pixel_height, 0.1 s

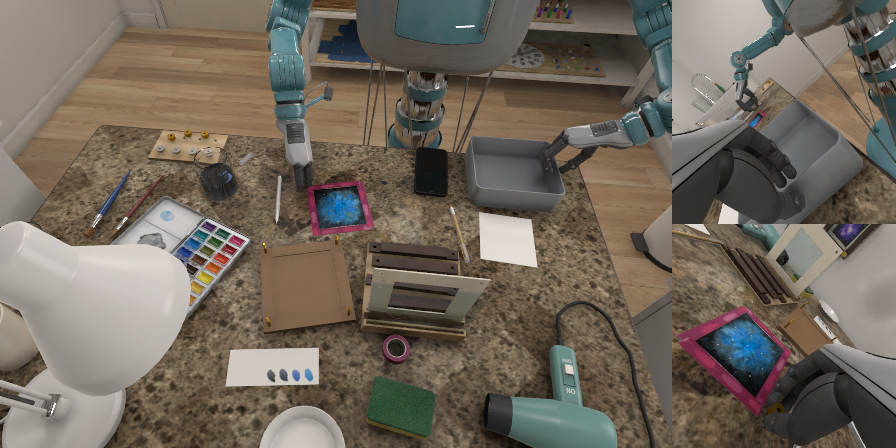R -75 644 608, -4 100 -1, 14 0 -99, 8, tips 15 34 124, 25 56 125, 6 59 125. L 474 612 617, -18 98 3, 98 18 -11, 16, tips 15 -31 124, 21 -62 126, 4 -63 126. Base. Camera 672, 0 80 60, 100 0 0

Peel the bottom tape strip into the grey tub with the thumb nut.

R301179028500500500492t501512497i499495498m500494497 L556165060500500500491t500496500i500506500m500506500 B500500500
